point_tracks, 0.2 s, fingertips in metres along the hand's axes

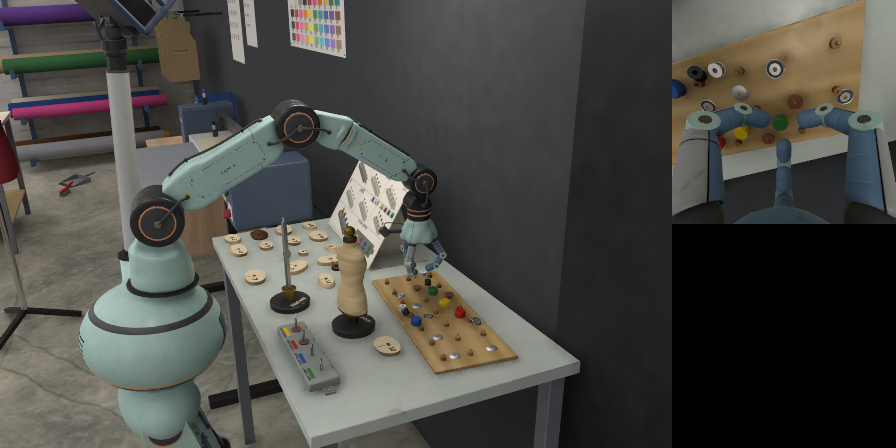R 218 124 1638, 4 94 35, 52 -32 79, 34, tips 0 -25 132, 21 12 133, -22 12 133. Base. Camera 782, -5 -93 -35
0: (417.7, 227.4, 1.596)
1: (413.4, 273.7, 1.616)
2: (421.7, 266.0, 1.659)
3 thumb: (0.000, -0.025, 0.132)
4 index: (0.021, 0.012, 0.133)
5 middle: (-0.022, 0.012, 0.133)
base: (0.000, 0.000, 0.000)

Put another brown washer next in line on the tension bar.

0: (416.6, 229.5, 1.615)
1: (412.4, 275.2, 1.636)
2: (420.7, 267.5, 1.678)
4 index: (0.022, 0.012, 0.132)
5 middle: (-0.022, 0.013, 0.132)
